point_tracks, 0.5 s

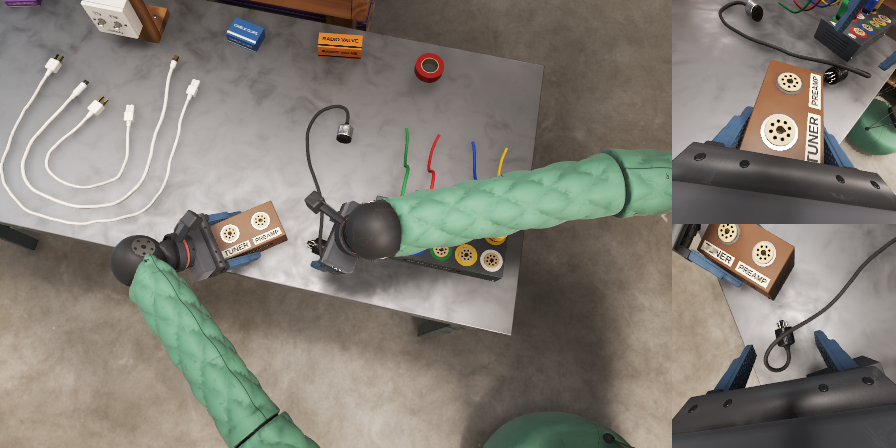R -16 33 916, -35 12 93, 37 -89 25, 82. L -179 24 976, 72 -18 67, 45 86 -25, 81. Camera 967, 1 -27 -96
0: (351.4, 235.1, 0.805)
1: (315.7, 266.8, 0.903)
2: (336.6, 216.4, 0.929)
10: (186.4, 248.8, 0.896)
11: (253.5, 258.1, 0.964)
12: (232.9, 213.4, 0.989)

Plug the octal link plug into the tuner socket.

0: (345.1, 241.3, 0.860)
1: (311.7, 271.0, 0.957)
2: (331.5, 223.5, 0.984)
10: (184.7, 248.8, 0.896)
11: (251.7, 259.4, 0.963)
12: (232.3, 214.1, 0.988)
